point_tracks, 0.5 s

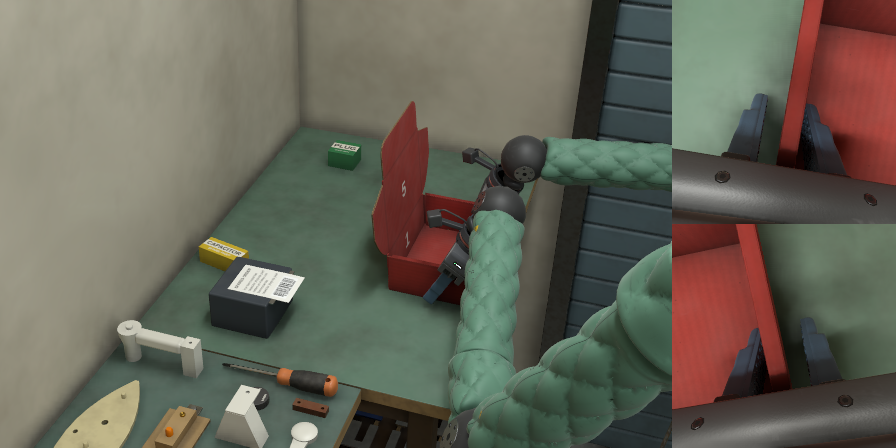R 268 -1 1968, -40 58 71, 36 -62 70, 30. L 179 122 1781, -48 69 54, 37 -40 84, 29. Camera 1902, 0 -84 -55
0: (499.1, 186.6, 1.883)
1: (464.8, 230.2, 1.951)
2: (471.3, 215.0, 1.985)
10: (469.8, 245.6, 1.716)
11: (437.0, 284.0, 1.801)
12: (429.2, 296.4, 1.760)

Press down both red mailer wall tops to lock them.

0: (496.4, 187.7, 1.889)
1: (460.2, 231.1, 1.953)
2: (466.8, 217.0, 1.989)
10: (466.9, 248.0, 1.716)
11: (433.2, 283.8, 1.804)
12: (425.8, 297.2, 1.764)
